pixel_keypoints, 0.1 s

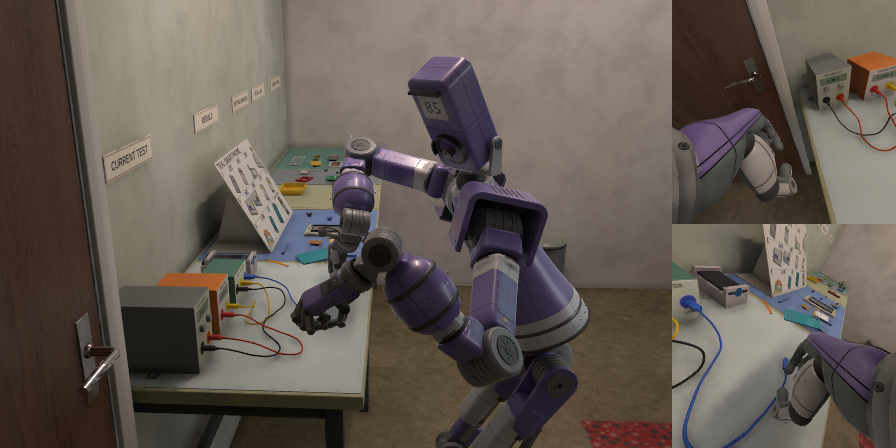R -12 149 1822, -16 95 27, -14 -29 95, 13, tips 17 27 106, 17 67 107, 6 43 74, -10 40 66. L -30 205 1256, -3 83 55, 98 -7 16, 12, tips 17 -28 107, 17 -66 107, 6 -44 74, -10 -40 66. Base. Camera 1667, -2 -96 -29

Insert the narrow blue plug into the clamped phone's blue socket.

R503517501495581501496572506t500500500i500501500m500500500r500500500 L485584500493655501473658500t501501501i500499500m500500499r500500500 B500500500
